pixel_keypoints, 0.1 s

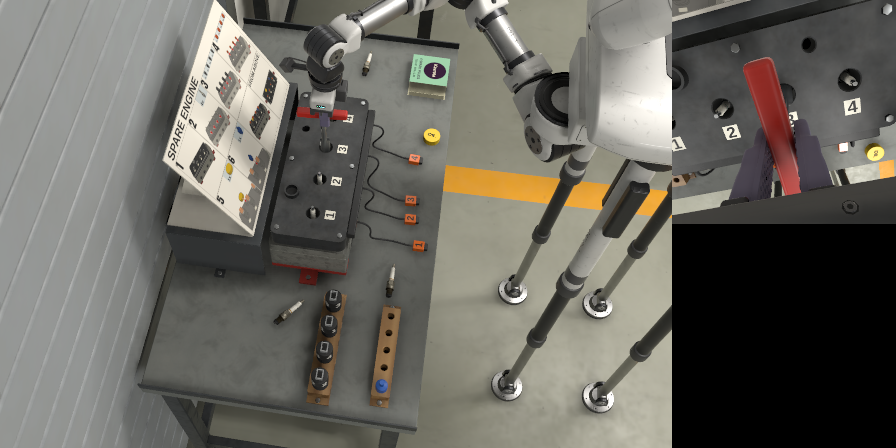R -22 -233 1734, 0 49 87, 16 -86 48, 19. Base. Camera 1681, 0 -48 -87

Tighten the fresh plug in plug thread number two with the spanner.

R489286500488344503489333498
